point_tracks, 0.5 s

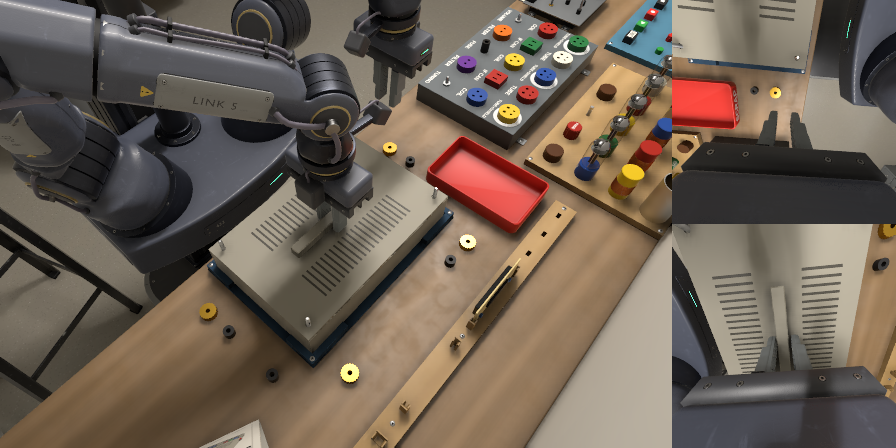R -6 -11 687, 4 55 84, 74 55 -39, 21. L 83 -208 765, 3 55 83, -74 -55 39, 18. Base. Camera 639, -3 -55 -84
0: (326.6, 161.0, 0.587)
1: (320.7, 208.0, 0.695)
2: (341.4, 223.5, 0.679)
10: (392.1, 26.1, 0.665)
11: (377.9, 87.9, 0.773)
12: (396.5, 98.5, 0.758)
base: (0.000, 0.000, 0.000)

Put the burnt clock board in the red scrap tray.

0: (325.9, 157.6, 0.581)
1: (325.3, 209.4, 0.686)
2: (335.5, 217.0, 0.678)
10: (391.8, 25.9, 0.665)
11: (377.6, 87.7, 0.773)
12: (396.3, 98.3, 0.758)
